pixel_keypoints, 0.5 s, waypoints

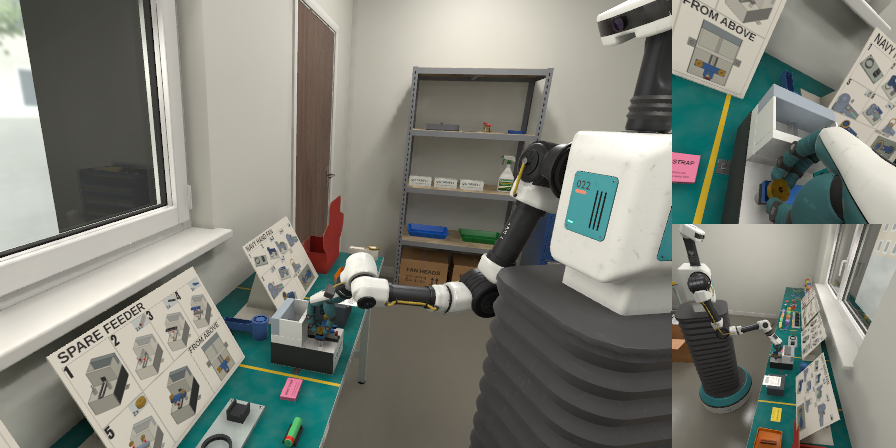R -39 285 1005, -4 96 26, -80 -19 57, 16, tips 16 32 123, 24 63 125, 6 63 125, -10 43 56, -22 42 51. Base. Camera 1424, 4 -96 -27

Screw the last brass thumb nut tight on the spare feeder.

R485595498484658500484652499t503521492i498490497m500489495r500501500l501499500 B500500500
